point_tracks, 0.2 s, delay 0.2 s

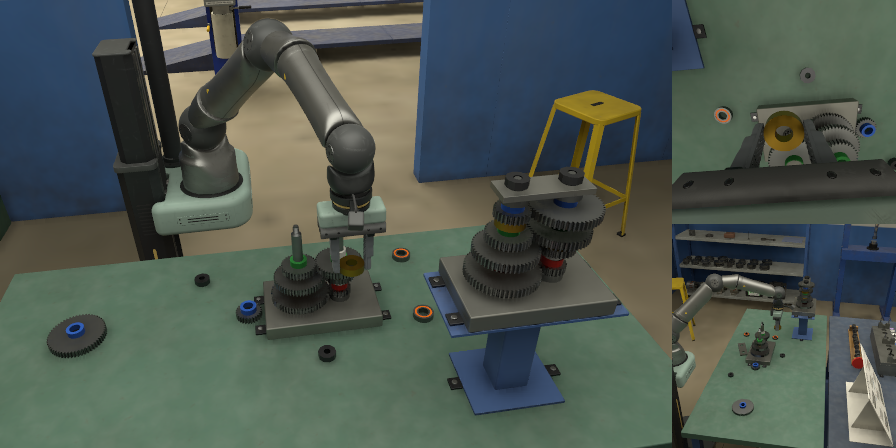R 28 69 1010, 2 84 55, -99 10 -12, 45. Base. Camera 797, -2 -84 -55
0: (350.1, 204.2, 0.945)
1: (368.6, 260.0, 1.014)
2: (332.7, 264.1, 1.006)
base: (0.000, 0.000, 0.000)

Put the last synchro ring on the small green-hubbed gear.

0: (311.5, 164.9, 0.960)
1: (329.4, 222.7, 1.029)
2: (299.3, 225.8, 1.022)
